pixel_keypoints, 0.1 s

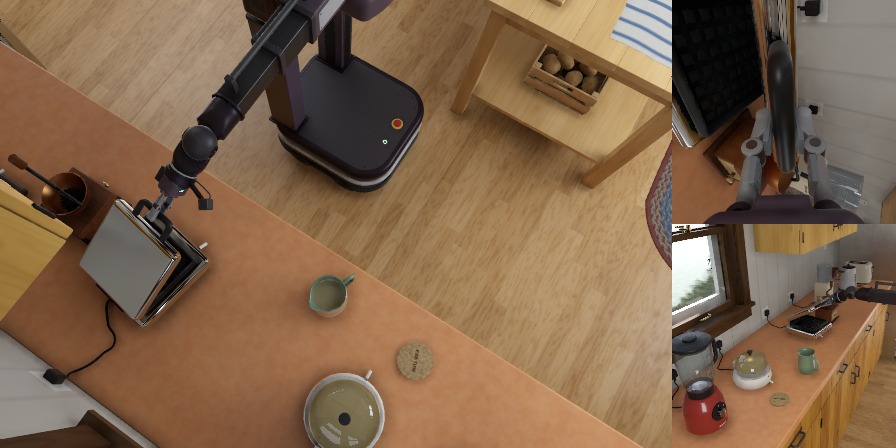R -399 -20 1161, -57 78 27, -33 8 -94, 15. Camera 1319, -1 -29 -96

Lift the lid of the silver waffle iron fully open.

R343419493318487479310487484
